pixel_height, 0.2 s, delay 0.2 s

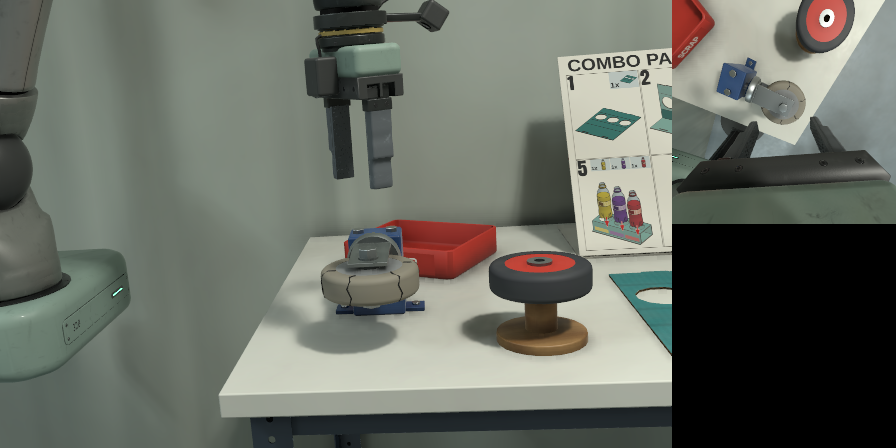R 15 120 776, 0 100 0, 41 0 -91, 74. Camera 304, -2 22 98, 100 8 0

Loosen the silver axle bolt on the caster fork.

R362190164500500500460
